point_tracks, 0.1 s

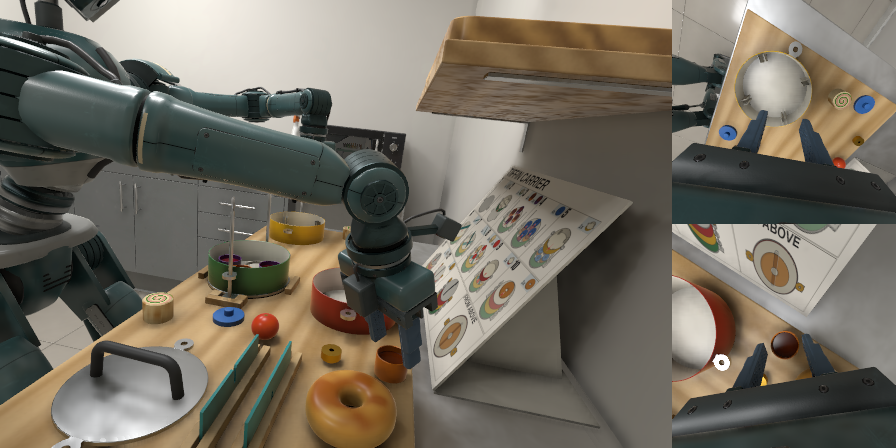R 71 146 456, 18 88 45, 56 28 -78, 50. L -68 -89 936, -10 96 26, 99 7 11, 45. Base. Camera 1127, 11 -96 -26
0: (380.6, 260.4, 0.402)
1: (374.3, 327.5, 0.483)
2: (413.2, 357.5, 0.429)
10: (311.8, 139.4, 0.905)
11: (320.9, 189.0, 0.939)
12: (295.0, 186.9, 0.932)
base: (0.000, 0.000, 0.000)

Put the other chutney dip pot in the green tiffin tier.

0: (378.7, 271.9, 0.406)
1: (372.9, 336.7, 0.486)
2: (411.3, 367.6, 0.432)
10: (311.8, 139.4, 0.905)
11: (320.9, 189.0, 0.939)
12: (294.9, 186.8, 0.932)
